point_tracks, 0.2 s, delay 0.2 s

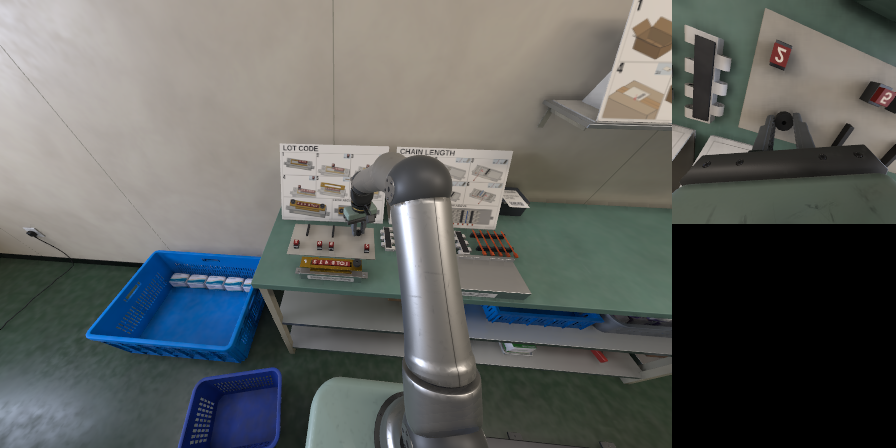R 86 28 866, 0 71 70, -94 25 -25, 25. Camera 652, 0 -71 -70
0: (359.6, 206.7, 0.782)
1: (362.6, 228.9, 0.872)
2: (351.9, 231.8, 0.861)

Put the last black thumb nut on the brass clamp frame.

0: (360.3, 198.8, 0.756)
1: (360.3, 223.1, 0.844)
2: (355.3, 224.8, 0.838)
